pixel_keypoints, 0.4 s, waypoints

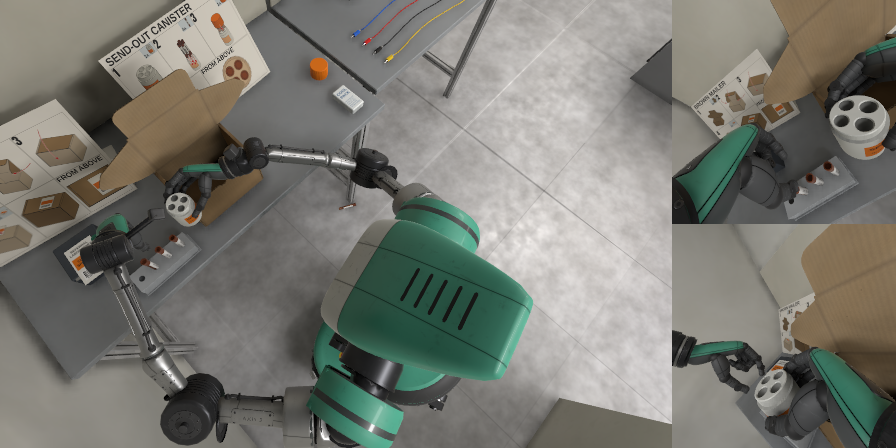R -377 -45 839, -44 90 3, -90 -44 1, 55, tips 14 7 124, 20 78 126, 4 77 125, -13 74 122, -27 75 109. L -462 36 814, -1 33 95, 70 67 -23, 20, tips 15 -22 124, 15 -71 125, 6 -44 74, -10 -40 66, -22 -39 59. Base. Camera 1846, 2 -33 -94

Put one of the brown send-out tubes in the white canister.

R366404500356479500335462499t502537493i500479495m500491498r500495499l500500500 L274531559306558553299543550t500500500i500500500m500500500r500500500l500500500
